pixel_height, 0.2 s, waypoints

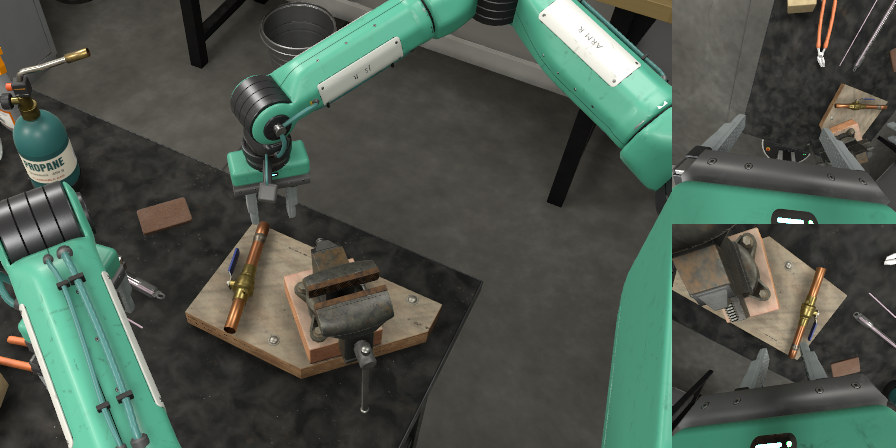R -87 931 747, 1 100 -3, -97 0 -25, 46. L -250 748 411, 0 100 0, 31 0 95, 110. Camera 1116, 1 79 61, 100 -1 0

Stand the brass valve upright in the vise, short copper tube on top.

R260233159499517500500 L096346368
